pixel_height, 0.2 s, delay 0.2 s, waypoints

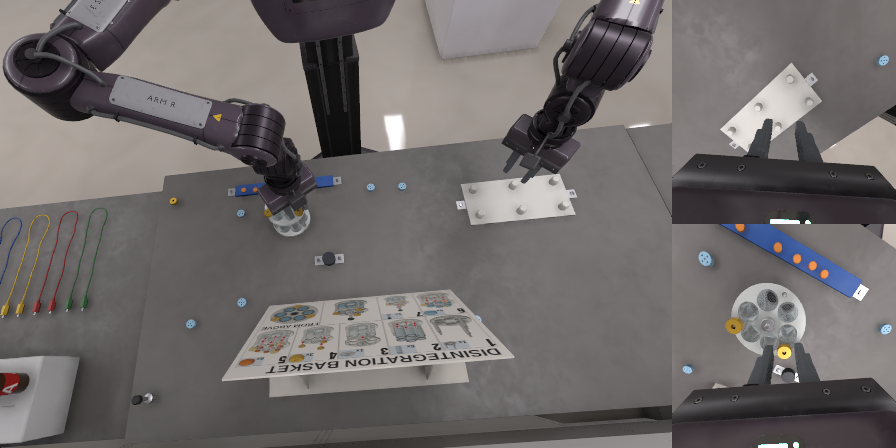R -149 686 336, 0 100 -1, 82 0 58, 27. L 328 633 377, 0 100 0, -74 0 67, 30. Base. Camera 790, -8 92 39, 100 9 0

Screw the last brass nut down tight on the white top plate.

R268201125500458500506 L517171157 B500500500
